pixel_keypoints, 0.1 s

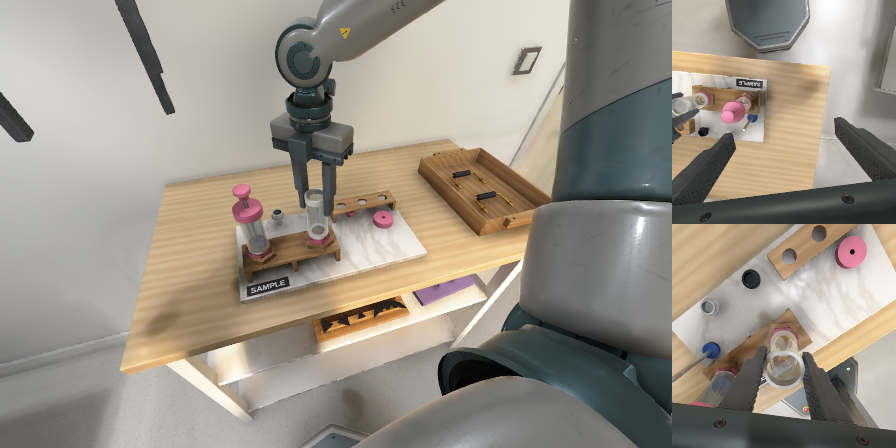R -39 -39 526, 0 71 70, 89 31 -32, 44. L -269 -125 297, 0 71 70, -86 36 -37, 128. Base. Camera 1391, 0 -71 -70

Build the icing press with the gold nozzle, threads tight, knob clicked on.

R476389504470461511489480495 L169125499177356500334315500 B500500500
